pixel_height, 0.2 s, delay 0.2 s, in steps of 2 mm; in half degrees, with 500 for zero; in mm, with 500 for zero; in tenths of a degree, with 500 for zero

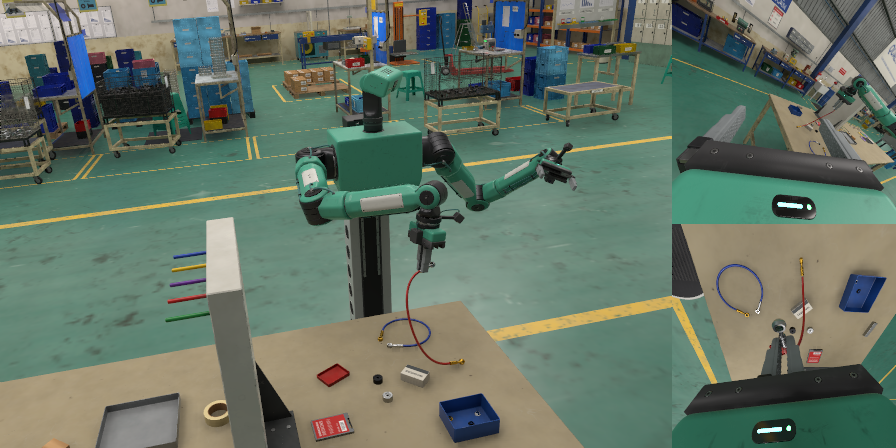R 195 725 1359, -13 99 -9, 45 -2 -89, 9. L 746 674 1851, -21 7 -98, -91 -38 17, 110. Base. Camera 1813, -3 39 92, 100 7 0

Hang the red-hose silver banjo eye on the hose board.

R404240582506531483491 L557180570500500500500 B500500500
